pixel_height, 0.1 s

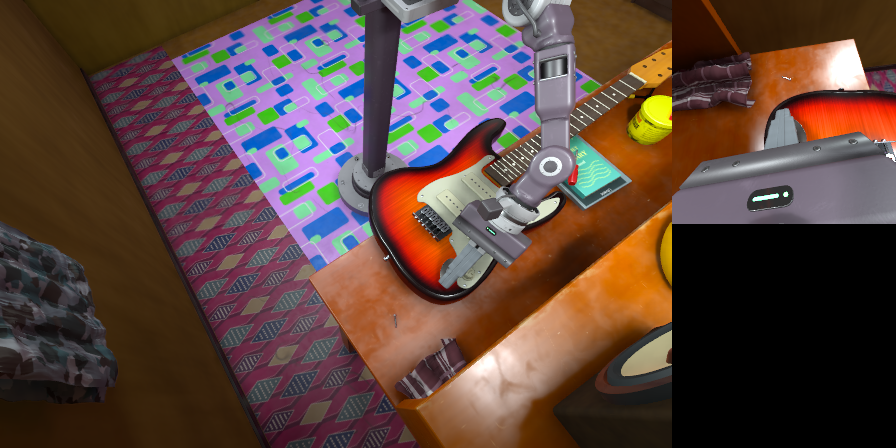R 172 632 203, -47 78 -42, -66 0 75, 0. Camera 695, -5 89 46, 100 6 0

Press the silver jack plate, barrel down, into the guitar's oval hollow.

R448277066500500500500
